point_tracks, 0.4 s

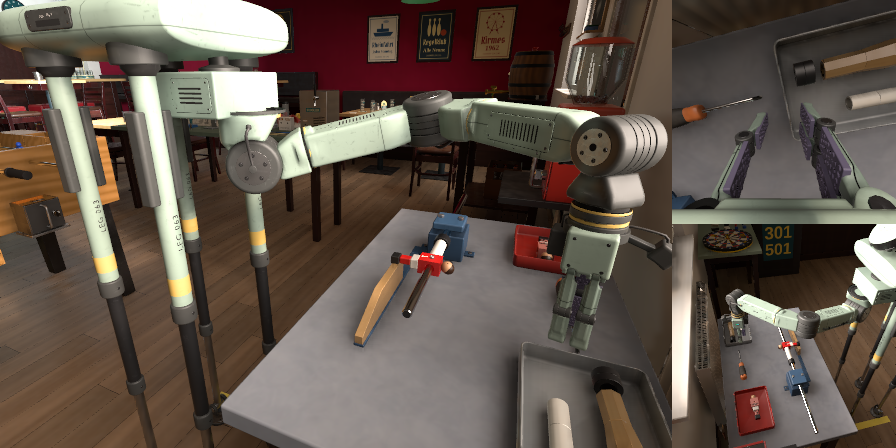R 329 138 525, 2 93 36, -61 30 -74, 40. Base. Camera 1177, -1 -93 -36
0: (590.7, 243.3, 0.482)
1: (574.1, 311.8, 0.548)
2: (567.7, 333.0, 0.503)
base: (0.000, 0.000, 0.000)

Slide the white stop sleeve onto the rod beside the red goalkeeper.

0: (593.5, 271.8, 0.415)
1: (593.1, 357.3, 0.461)
2: (547.0, 361.5, 0.455)
